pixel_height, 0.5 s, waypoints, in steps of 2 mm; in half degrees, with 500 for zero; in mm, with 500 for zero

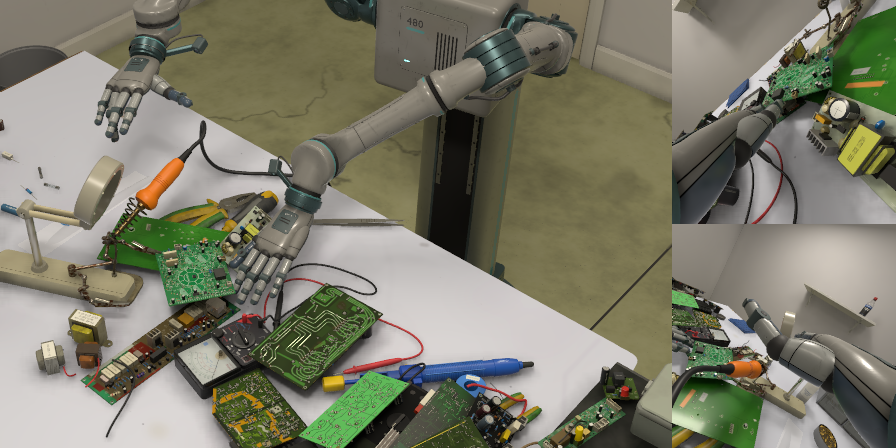R -323 1112 1540, -1 90 -45, -28 -43 -86, 64, tips 108 61 56, 26 135 98, 4 143 104, -13 91 119, -33 112 90. L -92 1301 1386, -3 100 -5, 57 6 82, 26, tips 55 -104 74, 26 -139 93, 5 -150 97, -17 -141 92, -40 -121 81. Camera 2033, 1 65 76, 100 -1 0

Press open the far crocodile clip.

R188135478496528496499t498502501i500499500m500500500l500499501 L269291366489525492501t500500500i502498497l500500500
